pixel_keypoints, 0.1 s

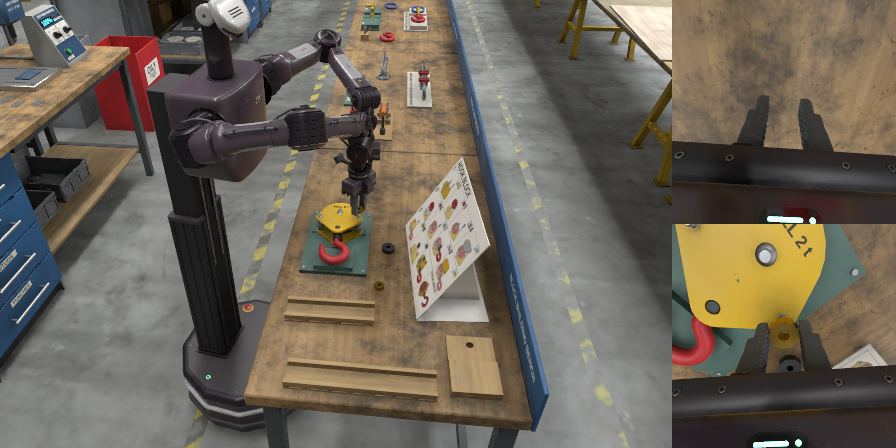R 70 -47 1654, 1 80 60, 66 -46 60, 29. L 97 -172 1867, 1 80 60, -99 -6 9, 29. Base. Camera 1920, -1 -80 -60

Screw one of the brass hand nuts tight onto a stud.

R522429502517482503525474500 L527380500 B500500500
